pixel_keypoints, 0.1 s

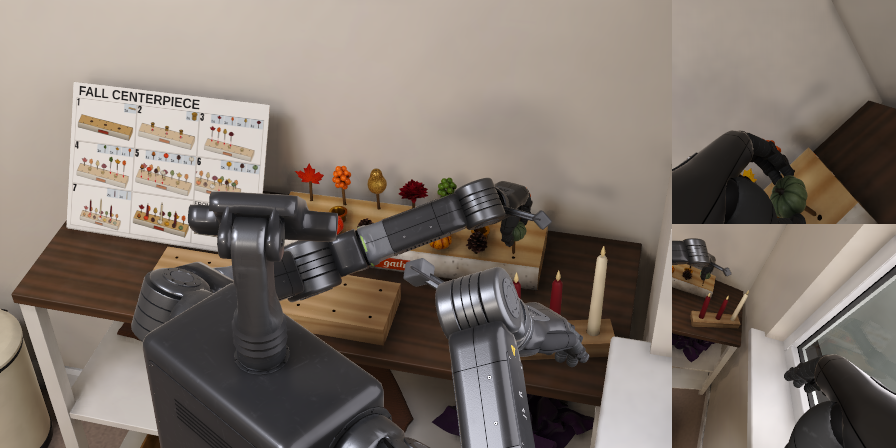R 220 178 1321, 6 77 64, 72 -47 51, 96, tips 15 -12 123, 21 106 124, 4 106 125, -13 107 122, -28 104 102. L 326 9 2041, 16 60 78, -42 76 -50, 37, tips 15 -20 124, 23 -71 125, 6 -72 126, -10 -43 56, -22 -42 51. Base. Camera 1446, -6 -77 -63

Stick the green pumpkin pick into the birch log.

R689613500652764500714685500t500500500i500500500r500500500 L673448502672522503680496500t501489498i499505499m500505499r500501500l500500500 B500500500
